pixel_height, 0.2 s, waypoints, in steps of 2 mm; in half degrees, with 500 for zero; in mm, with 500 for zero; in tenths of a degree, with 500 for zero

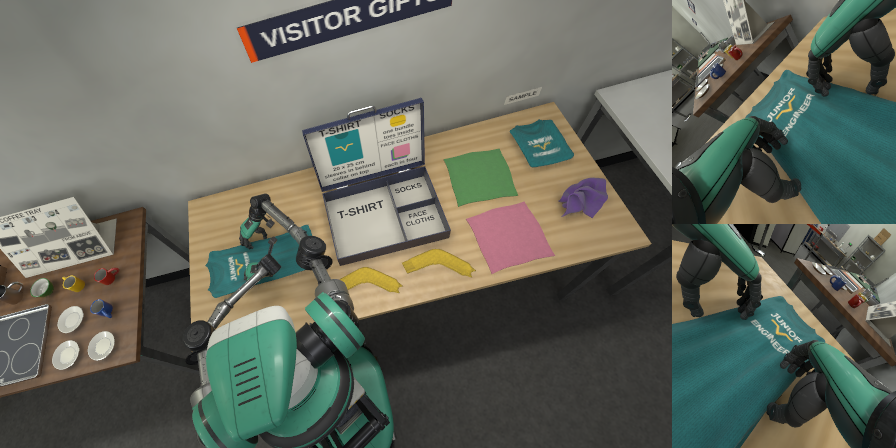R -572 1431 706, 3 100 -5, -83 0 -56, 56, tips 15 11 124, 21 82 125, 4 82 125, -13 83 121, -28 84 109. L -536 1430 554, 1 100 6, 99 0 -13, 56, tips 15 -11 124, 21 -82 125, 4 -82 125, -13 -83 121, -28 -85 109. Base. Camera 2270, -14 87 47, 99 16 0

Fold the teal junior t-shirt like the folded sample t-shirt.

R257242417500501500501t500500500i500500500m500500500r500500500l500500500 L262274417500500500499t500499500i500501500m500500500r500500500 B500500501
